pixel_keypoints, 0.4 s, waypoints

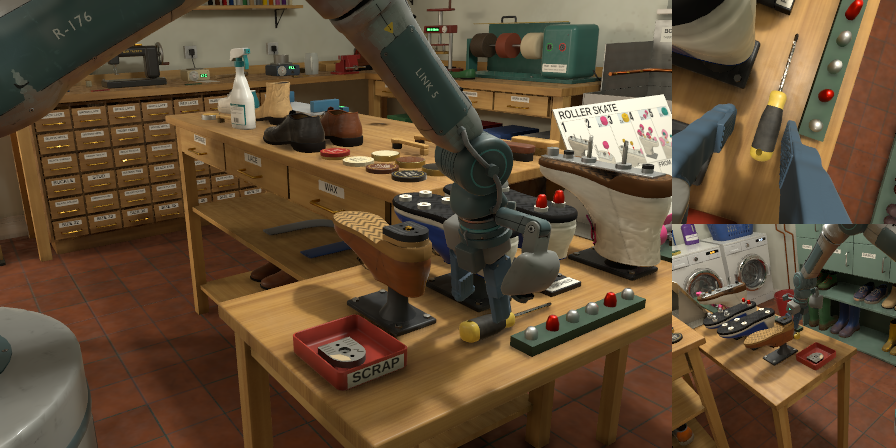R 236 124 887, 26 83 49, 58 27 -77, 58. Camera 447, -3 -95 -31

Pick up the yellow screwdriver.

R646562516641645508674671520
